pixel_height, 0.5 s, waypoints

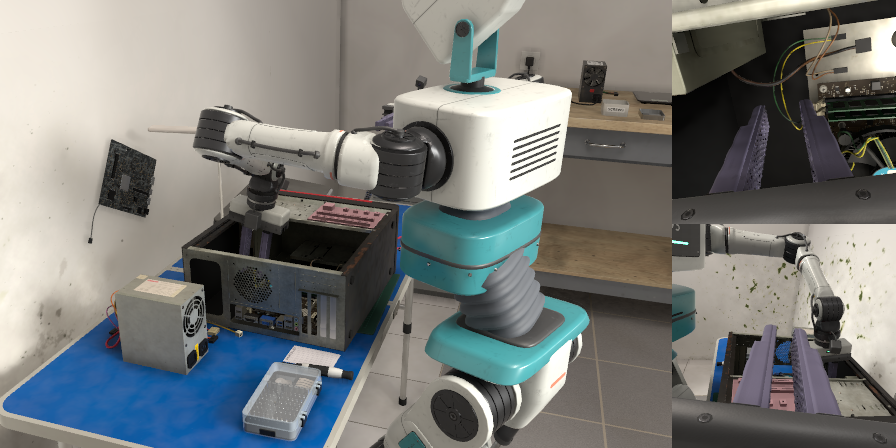R 124 386 1601, -50 0 -87, -87 0 50, 16. L -187 675 1381, -16 99 5, 93 16 -32, 32. Base. Camera 739, 0 38 93, 100 -1 0

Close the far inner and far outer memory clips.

R383125353 L253273051500501500500 B500500500
